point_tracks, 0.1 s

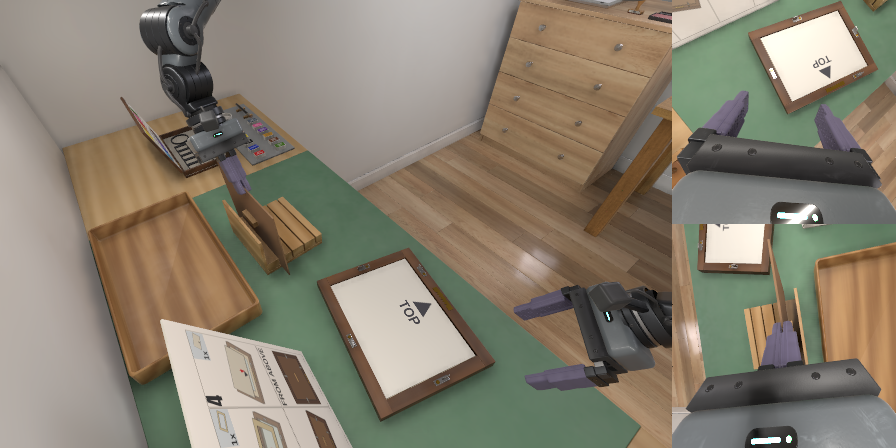R -187 -74 686, 38 86 34, -78 50 -38, 2. L 280 172 492, -61 45 65, 20 -71 68, 94. Base. Camera 618, -2 -70 -72
0: (211.0, 128.4, 0.644)
1: (246.1, 183.4, 0.690)
2: (236.3, 188.4, 0.681)
10: (629.2, 320.8, 0.413)
11: (524.5, 308.4, 0.530)
12: (539.3, 384.1, 0.453)
base: (0.000, 0.000, 0.000)

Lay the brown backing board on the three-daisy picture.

0: (206.3, 115.8, 0.622)
1: (242.4, 173.7, 0.667)
2: (233.2, 178.3, 0.660)
10: (629.1, 320.6, 0.413)
11: (524.4, 308.2, 0.530)
12: (539.2, 384.0, 0.453)
